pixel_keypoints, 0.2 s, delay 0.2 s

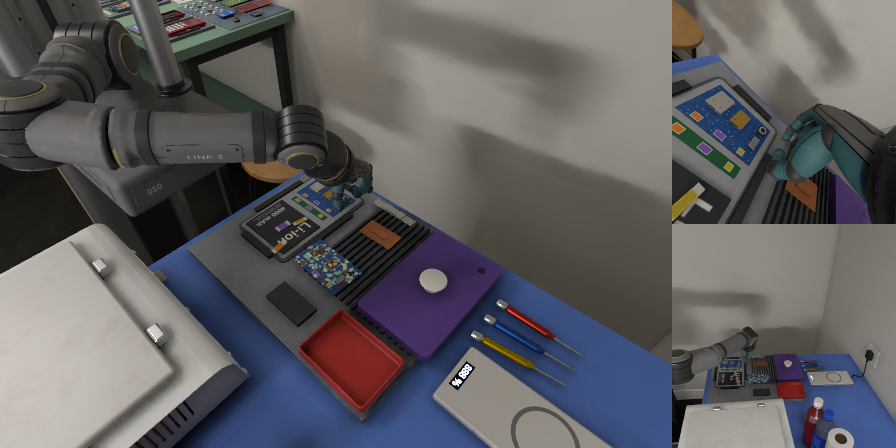R 29 -36 687, 3 70 71, 72 -51 47, 7, tips 14 24 89, 15 52 90, 6 36 61. Base. Camera 501, -3 -70 -71

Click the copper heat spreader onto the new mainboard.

R550412444539508448551492454t500499501i500503502m499500501 B500500500
